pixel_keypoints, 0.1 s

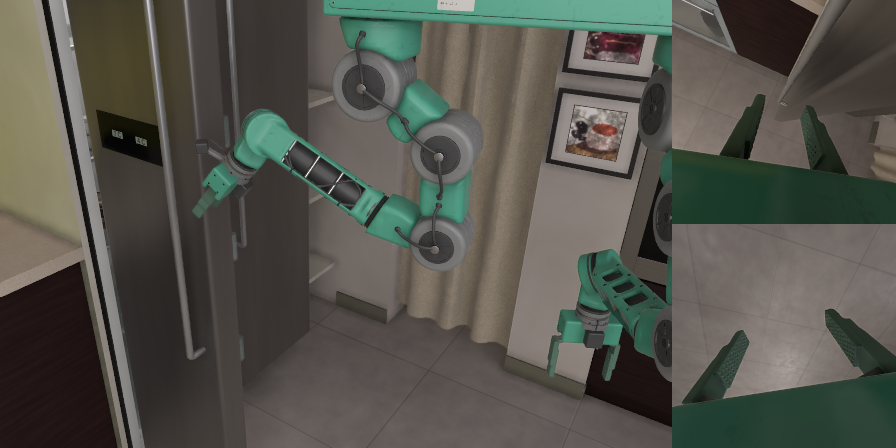R 516 314 1233, -1 90 43, 100 5 -8, 104. L -277 -33 1222, -60 57 57, 41 -40 82, 47. Base. Camera 1683, 2 -90 -44

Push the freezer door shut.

R750648500 L397422499377466499358483499 B500500500
